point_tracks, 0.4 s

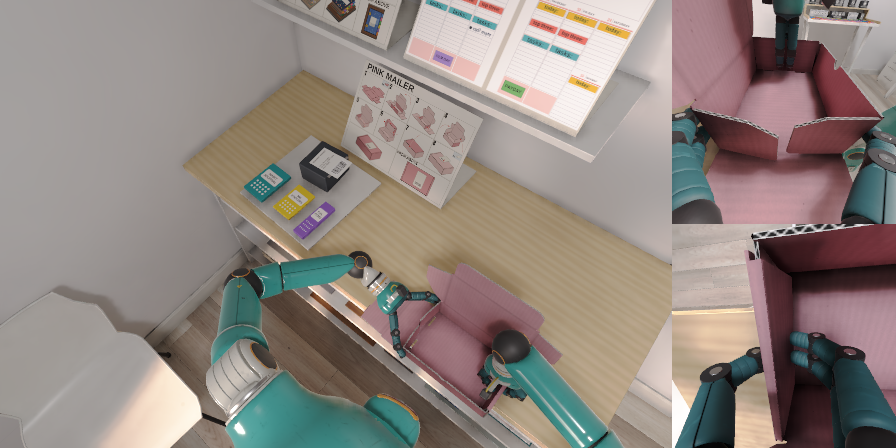R 391 388 1092, 19 61 77, -72 -45 53, 10, tips 0 -14 142, 12 13 144, -12 13 144. L 227 267 1175, 72 69 -9, -67 65 -36, 126, tips 0 90 136, 12 -88 137, -12 -86 139. Base. Camera 1190, -9 -54 -84
0: (504.6, 368.1, 1.000)
1: (505.6, 390.7, 1.084)
2: (494.1, 382.6, 1.100)
3: (0.000, -0.014, 0.142)
4: (0.012, 0.013, 0.144)
5: (-0.012, 0.013, 0.144)
10: (389.7, 294.6, 1.185)
11: (406.5, 349.2, 1.149)
12: (440.9, 307.1, 1.201)
13: (0.000, 0.090, 0.136)
14: (0.012, -0.088, 0.137)
15: (-0.012, -0.086, 0.139)
base: (0.000, 0.000, 0.000)

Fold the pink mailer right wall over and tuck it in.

0: (505.5, 368.5, 1.001)
1: (504.6, 390.0, 1.088)
2: (496.7, 384.5, 1.099)
3: (0.000, 0.010, 0.131)
4: (0.012, -0.006, 0.136)
5: (-0.012, -0.004, 0.137)
10: (390.0, 294.7, 1.185)
11: (406.8, 349.3, 1.149)
12: (441.1, 307.3, 1.201)
13: (0.000, 0.089, 0.136)
14: (0.012, -0.088, 0.138)
15: (-0.012, -0.086, 0.140)
